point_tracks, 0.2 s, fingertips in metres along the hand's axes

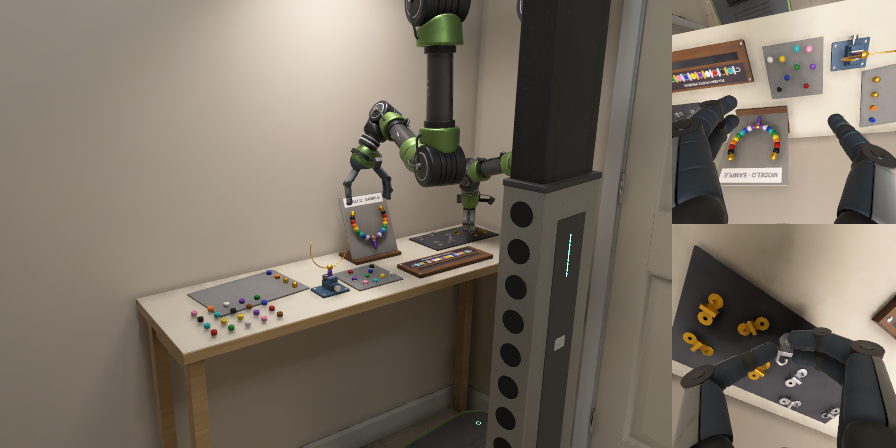R 474 24 2173, 5 96 26, -30 27 -92, 11, tips 0 -15 129, 12 12 130, -12 15 131. L 94 -79 1797, 8 95 29, -94 17 -31, 100, tips 0 59 146, 12 -58 147, -12 -58 147. Base. Camera 1487, -1 -96 -29
0: (469.3, 196.6, 2.141)
1: (469.6, 228.4, 2.187)
2: (468.7, 230.9, 2.158)
3 thumb: (0.000, -0.015, 0.129)
4 index: (0.012, 0.012, 0.130)
5 middle: (-0.012, 0.015, 0.131)
10: (364.3, 155.5, 1.762)
11: (348.0, 199.3, 1.778)
12: (385.8, 192.7, 1.815)
13 thumb: (0.000, 0.059, 0.146)
14 index: (0.012, -0.058, 0.147)
15 middle: (-0.012, -0.058, 0.147)
base: (0.000, 0.000, 0.000)

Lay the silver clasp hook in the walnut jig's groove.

0: (468.3, 195.8, 2.134)
1: (468.5, 228.0, 2.178)
2: (467.9, 230.2, 2.152)
3 thumb: (0.000, -0.013, 0.128)
4 index: (0.012, 0.012, 0.129)
5 middle: (-0.012, 0.012, 0.130)
10: (364.4, 155.5, 1.762)
11: (348.0, 199.3, 1.778)
12: (385.9, 192.7, 1.815)
14 index: (0.012, -0.059, 0.147)
